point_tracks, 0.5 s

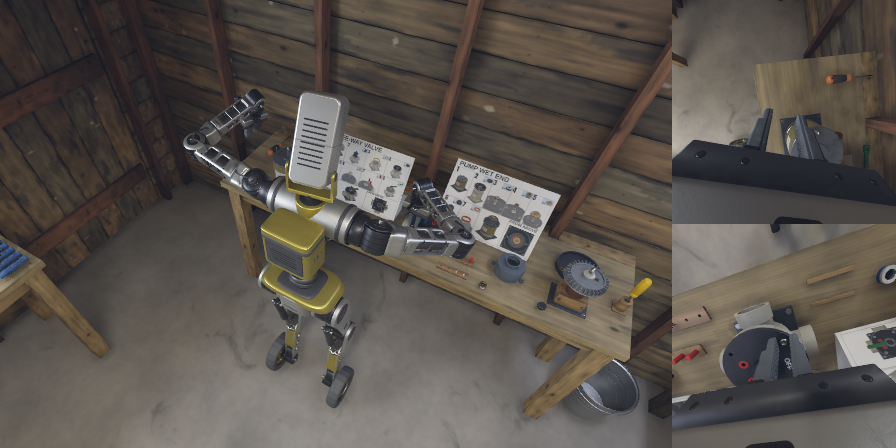R 319 -2 1672, -3 66 75, -84 -42 34, 17. L -365 -395 1734, -27 40 87, 75 -48 45, 32. Base. Camera 1352, 2 -67 -75
0: (417.5, 202.1, 1.582)
1: (416.3, 224.4, 1.666)
2: (408.2, 220.7, 1.678)
10: (252.4, 113.0, 1.629)
11: (254.9, 128.6, 1.746)
12: (244.6, 133.2, 1.723)
base: (0.000, 0.000, 0.000)

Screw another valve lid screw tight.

0: (417.5, 202.1, 1.582)
1: (414.6, 223.0, 1.670)
2: (409.7, 222.0, 1.673)
10: (252.3, 113.0, 1.629)
11: (254.9, 128.6, 1.746)
12: (244.6, 133.2, 1.723)
